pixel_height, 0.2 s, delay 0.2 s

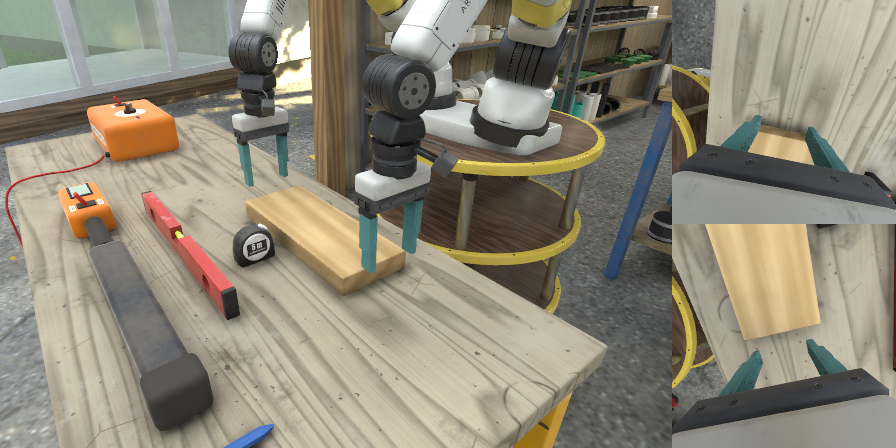R -165 382 922, 0 100 0, -81 0 -59, 76. L 80 382 588, 0 100 0, -81 0 -59, 76. Camera 453, -1 49 87, 100 2 0

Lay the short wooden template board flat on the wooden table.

R269192028 L384272029
